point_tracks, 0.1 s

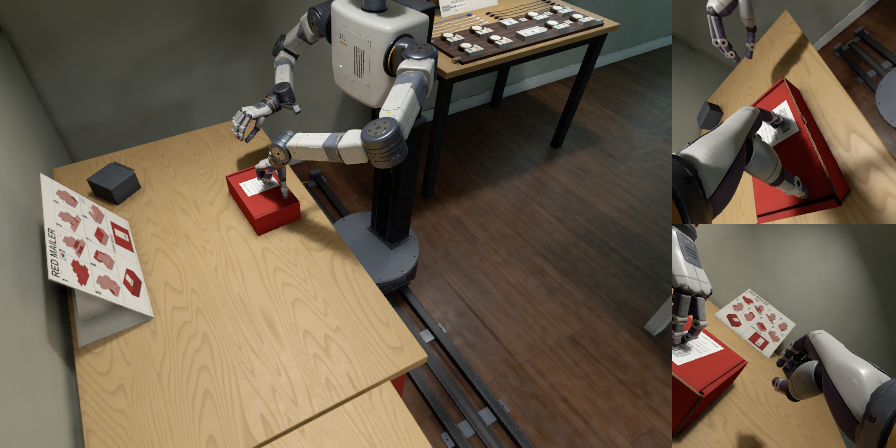R -319 -300 1561, -45 87 18, -52 -9 -85, 16, tips 15 32 124, 21 62 125, 4 62 125, -12 62 121, -28 65 109. L -197 -121 1463, -2 80 60, 60 49 -64, 96, tips 15 12 123, 24 -106 124, 6 -105 125, -10 -41 66, -21 -39 59. Base. Camera 1041, -1 -71 -71
0: (258.0, 105.1, 1.539)
1: (246.9, 138.2, 1.576)
2: (239.8, 135.6, 1.546)
3: (0.015, 0.032, 0.124)
4: (0.021, 0.062, 0.125)
5: (0.004, 0.062, 0.125)
6: (-0.012, 0.062, 0.121)
7: (-0.028, 0.065, 0.109)
10: (272.2, 152.9, 1.391)
11: (283.9, 193.9, 1.426)
12: (265.7, 178.4, 1.500)
13: (0.015, 0.012, 0.123)
14: (0.024, -0.106, 0.124)
15: (0.006, -0.105, 0.125)
16: (-0.010, -0.041, 0.066)
17: (-0.021, -0.039, 0.059)
base: (0.000, 0.000, 0.000)

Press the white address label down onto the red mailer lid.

0: (256.4, 104.5, 1.541)
1: (245.6, 137.6, 1.579)
2: (238.5, 135.0, 1.548)
4: (0.021, 0.061, 0.125)
6: (-0.012, 0.063, 0.122)
7: (-0.027, 0.064, 0.109)
10: (272.4, 154.9, 1.396)
11: (284.3, 195.6, 1.430)
12: (266.2, 180.3, 1.504)
14: (0.023, -0.107, 0.124)
15: (0.005, -0.107, 0.126)
16: (-0.010, -0.041, 0.065)
17: (-0.021, -0.039, 0.060)
